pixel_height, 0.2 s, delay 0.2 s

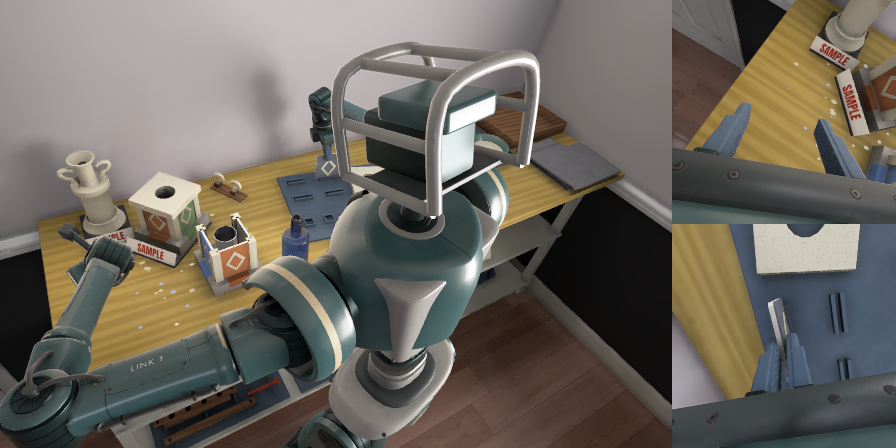R 49 862 1186, 16 98 6, 34 0 -94, 8. L -449 787 607, -49 76 43, 66 0 75, 70. Base. Camera 968, 6 70 71, 100 -9 0

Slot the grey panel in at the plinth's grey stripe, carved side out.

R327155106500500500497 B500500500
